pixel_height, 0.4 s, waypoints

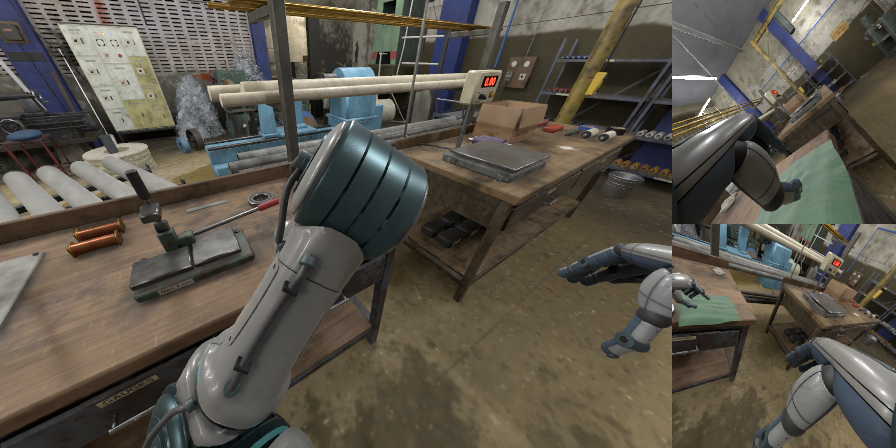R 334 260 177, -21 97 8, 33 0 94, 93, tips 15 -10 122, 21 103 119, 4 105 123, -13 105 119, -28 101 98. L 46 415 525, 38 79 48, -56 61 -56, 23, tips 14 -19 122, 15 -76 123, 6 -36 87, -9 -32 78, -19 -32 71. Camera 500, 0 59 81, 100 0 0

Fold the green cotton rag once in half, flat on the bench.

R588303241 L354233083520484484501t500500500i500500500m500500500r500501500l500500500
